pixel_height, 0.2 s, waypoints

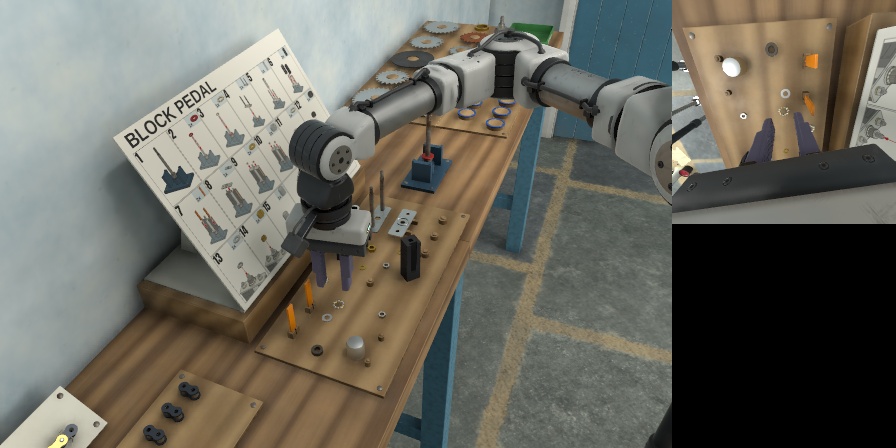R -43 581 619, 0 100 1, -96 0 27, 28. Camera 643, -4 61 79, 100 7 0

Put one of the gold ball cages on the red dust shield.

R335283049
